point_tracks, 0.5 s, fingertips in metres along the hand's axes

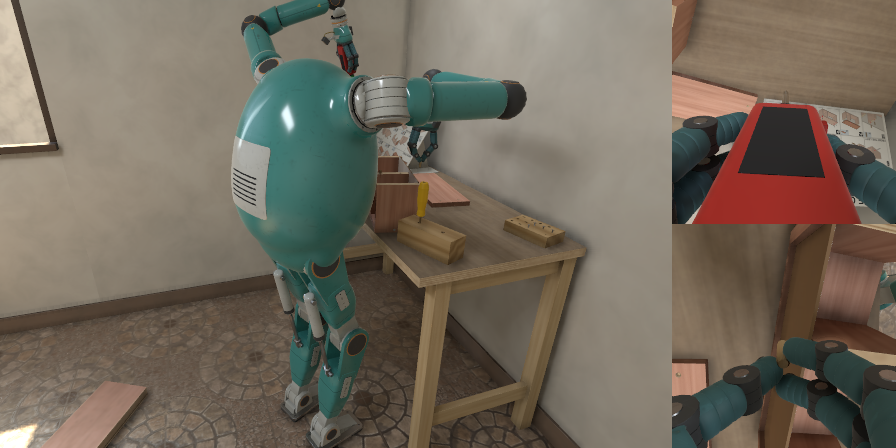R 275 -218 1347, -10 94 32, -96 0 -29, 0, tips 0 -9 144, 12 8 146, -12 2 144. L 47 -596 1566, 22 78 59, -46 -45 77, 35, tips 0 26 144, 12 -26 146, -12 -26 146. Base. Camera 1325, 1 -91 -41
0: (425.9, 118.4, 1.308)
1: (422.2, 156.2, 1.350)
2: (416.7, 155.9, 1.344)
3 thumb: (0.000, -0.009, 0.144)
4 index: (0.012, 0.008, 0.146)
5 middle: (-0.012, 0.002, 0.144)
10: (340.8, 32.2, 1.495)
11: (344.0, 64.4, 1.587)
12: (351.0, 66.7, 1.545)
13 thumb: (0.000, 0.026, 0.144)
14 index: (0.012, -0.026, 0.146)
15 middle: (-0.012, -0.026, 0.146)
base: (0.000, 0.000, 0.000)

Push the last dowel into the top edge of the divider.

0: (405.5, 118.3, 1.321)
1: (402.1, 155.7, 1.363)
2: (396.7, 155.4, 1.356)
3 thumb: (0.000, -0.006, 0.143)
4 index: (0.012, 0.001, 0.143)
5 middle: (-0.012, 0.002, 0.145)
10: (340.7, 31.9, 1.494)
11: (344.9, 64.4, 1.580)
12: (349.9, 66.1, 1.549)
13 thumb: (0.000, -0.018, 0.120)
14 index: (0.012, 0.014, 0.126)
15 middle: (-0.012, 0.013, 0.127)
